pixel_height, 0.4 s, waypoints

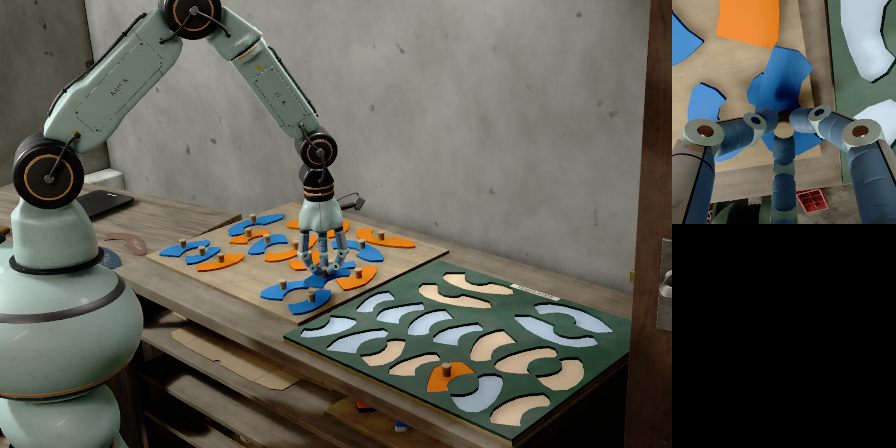R -69 735 1683, 0 100 1, 2 1 -100, 11, tips 0 -14 146, 12 7 146, -12 7 146. Base. Camera 817, -2 36 93, 100 6 0

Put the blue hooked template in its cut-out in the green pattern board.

R386282082500500499489t500509496i488493493m513493493 B500500500
